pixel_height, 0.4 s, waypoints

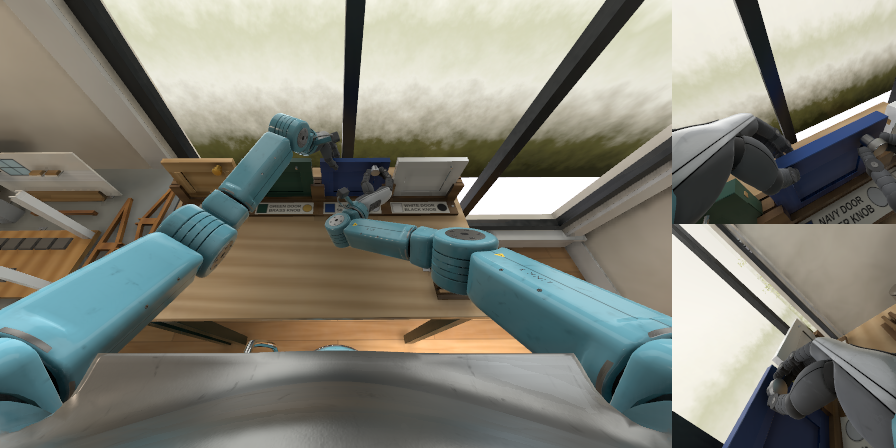R 117 469 499, -1 0 100, 100 5 1, 19, tips 14 30 124, 24 64 125, 7 64 125. L -4 460 534, 42 91 0, 1 0 -100, 13, tips 16 -32 124, 25 -60 125, 7 -60 125. Base. Head 0 56. Camera 631, 0 83 56, 100 0 0

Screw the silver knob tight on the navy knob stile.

R374172161499500603485t502516495i498492498m500492497 L334162170500500500487t503473489i497514495m499513494 B500500500
